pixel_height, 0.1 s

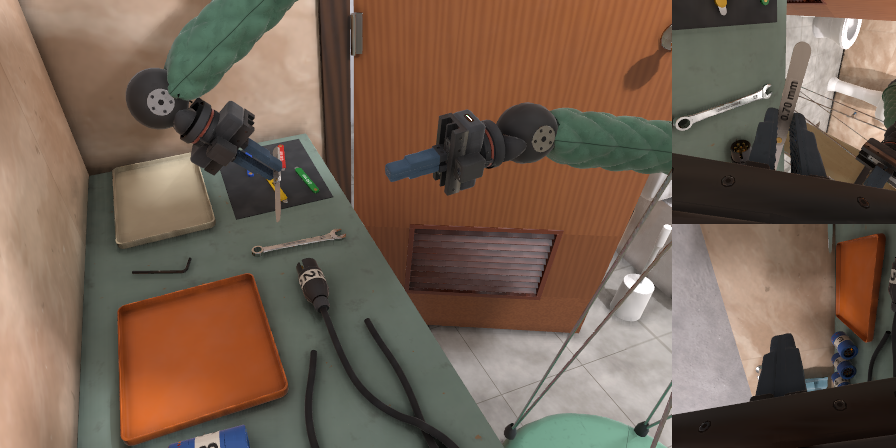R 73 392 586, -94 7 -33, 3 99 11, 0. L -122 469 718, 72 68 12, 69 -73 2, 13. Camera 612, -2 64 77, 100 3 0

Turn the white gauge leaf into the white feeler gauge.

R393171220 L276168157503501481496
